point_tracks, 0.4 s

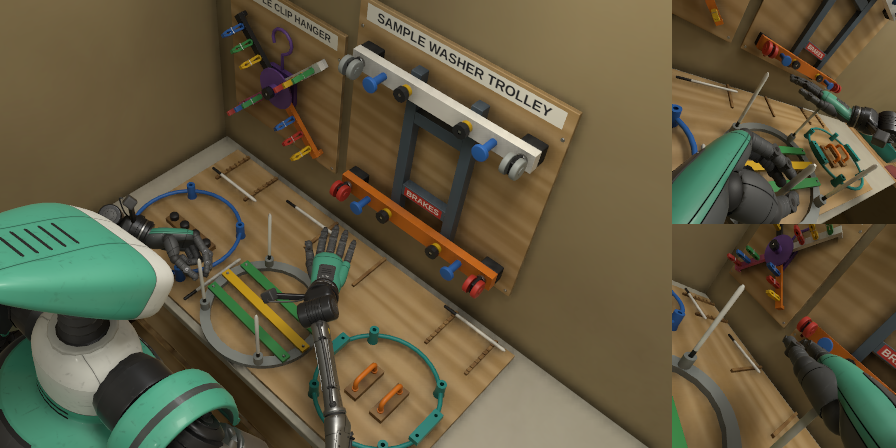R -26 114 1593, 3 26 97, 16 -95 25, 30, tips 55 104 75, 27 143 97, 4 153 102, -18 144 98, -40 122 85. L -290 102 1548, 52 82 -24, -79 35 -50, 10, tips 15 -34 124, 24 -59 125, 6 -59 125, -10 -40 66, -22 -39 60. Base. Camera 2204, 6 -66 -75
0: (320.1, 263.8, 1.477)
1: (321.0, 286.2, 1.587)
2: (324.7, 264.1, 1.599)
3: (0.055, 0.104, 0.075)
4: (0.027, 0.143, 0.097)
5: (0.004, 0.153, 0.102)
6: (-0.018, 0.144, 0.098)
7: (-0.040, 0.122, 0.085)
10: (172.0, 224.6, 1.577)
11: (192.0, 273.7, 1.540)
12: (204.7, 268.2, 1.556)
13: (0.015, -0.034, 0.124)
14: (0.024, -0.059, 0.125)
15: (0.006, -0.059, 0.125)
16: (-0.010, -0.040, 0.066)
17: (-0.022, -0.039, 0.060)
base: (0.000, 0.000, 0.000)

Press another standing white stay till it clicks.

0: (320.6, 264.3, 1.478)
1: (321.3, 286.5, 1.588)
2: (325.0, 264.4, 1.600)
6: (-0.018, 0.144, 0.097)
10: (172.2, 224.6, 1.577)
11: (194.4, 272.8, 1.543)
12: (202.7, 269.2, 1.553)
13: (0.015, -0.040, 0.124)
14: (0.024, -0.051, 0.126)
15: (0.006, -0.058, 0.126)
16: (-0.010, -0.040, 0.065)
